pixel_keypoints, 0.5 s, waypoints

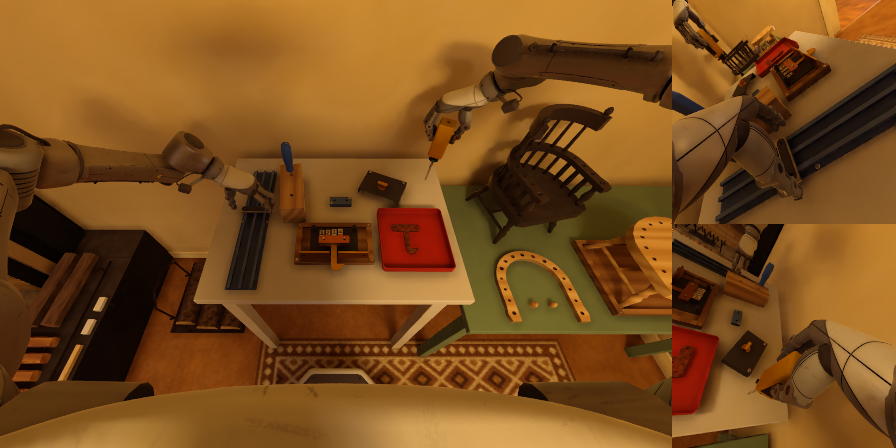R 290 -239 724, 2 54 84, -90 -35 25, 36, tips 14 23 134, 24 75 135, 7 75 135, -11 75 131. L -260 -50 810, 2 57 82, -100 0 3, 96, tips 9 6 134, 25 -107 135, 7 -107 135, -11 -43 71. Base. Head 0 55. Camera 681, 0 -57 -82

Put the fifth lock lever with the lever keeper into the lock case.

R621307495612372499597366494t506539486i498477492m500487496r500494498 L406436535401475531435475532t500499500i500500500m500500500r500500499 B500499500
